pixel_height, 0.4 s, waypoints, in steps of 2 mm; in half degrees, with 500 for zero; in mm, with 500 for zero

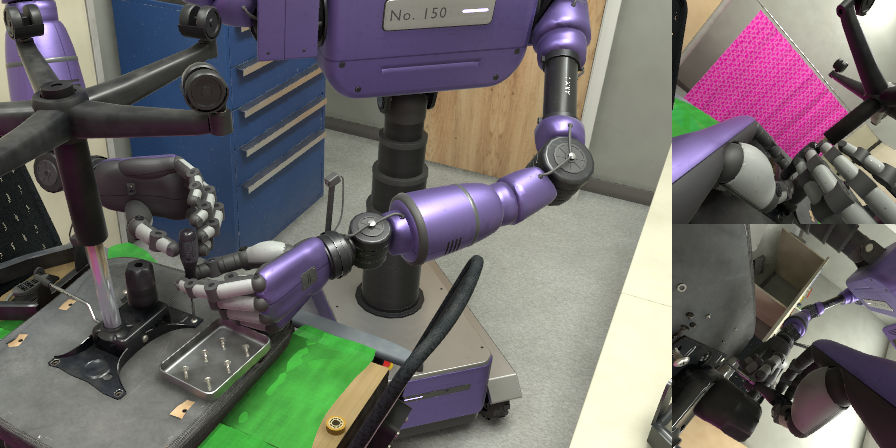R -248 704 1084, 44 4 -90, 90 1 44, 24, tips 25 61 216, 37 111 220, 7 111 220, -22 104 212, -48 108 191. L -235 767 1076, -98 13 12, 12 0 99, 5, tips 18 -63 216, 30 -109 218, 11 -79 110, -17 -75 98, -40 -73 89. Camera 1605, 1 52 86, 100 -2 0

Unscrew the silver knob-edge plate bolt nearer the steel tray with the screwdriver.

R184245448501499500485t510524492i499483495m500490496r500500500 L194276420499516498495t501495499i500500500m500500500r499500500l500500500
